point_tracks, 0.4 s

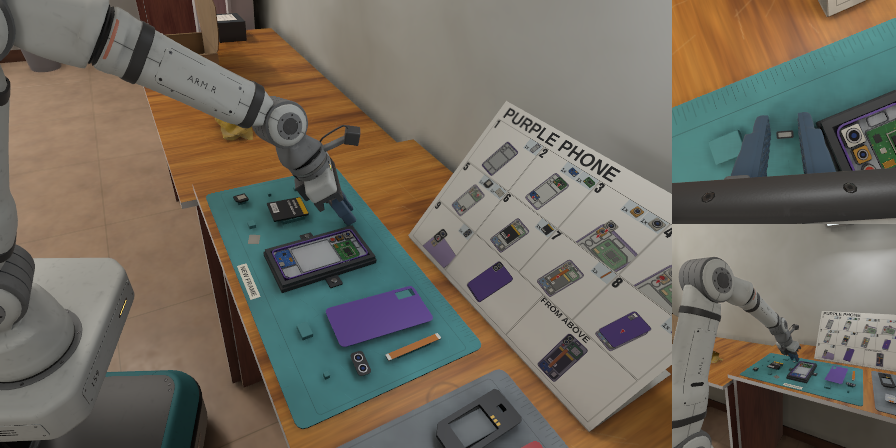R 21 -22 776, 49 61 63, 14 66 -74, 23. Base. Camera 513, 6 -75 -66
0: (313.1, 167.4, 0.701)
1: (344.5, 204.4, 0.792)
2: (348.2, 219.0, 0.760)
base: (0.000, 0.000, 0.000)

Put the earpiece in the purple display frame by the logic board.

0: (313.2, 169.3, 0.704)
1: (344.7, 206.5, 0.794)
2: (348.1, 220.0, 0.764)
